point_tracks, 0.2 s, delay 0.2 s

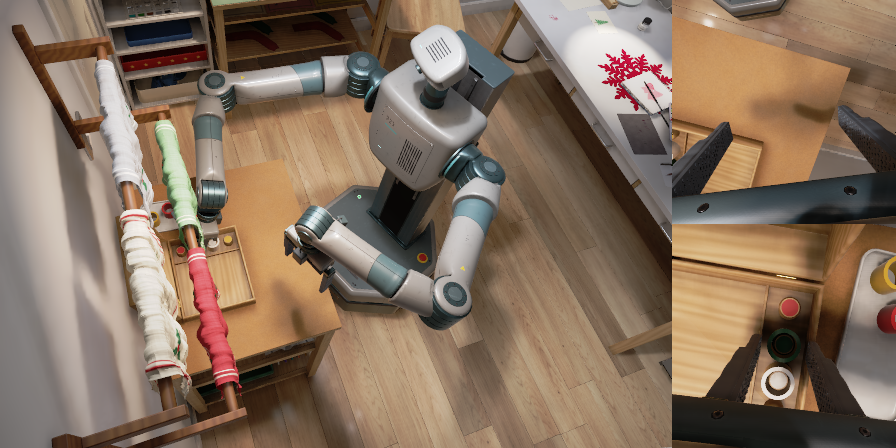R -419 55 1496, -37 51 78, -33 -85 40, 54. L -80 122 1332, -12 46 88, 68 69 -26, 128. Base. Camera 1448, 13 -46 -88
0: (202.5, 221.0, 1.402)
1: (198.9, 252.1, 1.481)
2: (193.6, 230.7, 1.511)
10: (308.7, 249.9, 1.226)
11: (323.7, 288.2, 1.313)
12: (287.2, 249.1, 1.351)
base: (0.000, 0.000, 0.000)

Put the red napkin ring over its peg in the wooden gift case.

0: (201.1, 217.8, 1.390)
1: (197.7, 249.7, 1.468)
2: (192.2, 227.4, 1.499)
10: (308.7, 249.9, 1.227)
11: (323.7, 288.2, 1.313)
12: (287.2, 249.0, 1.351)
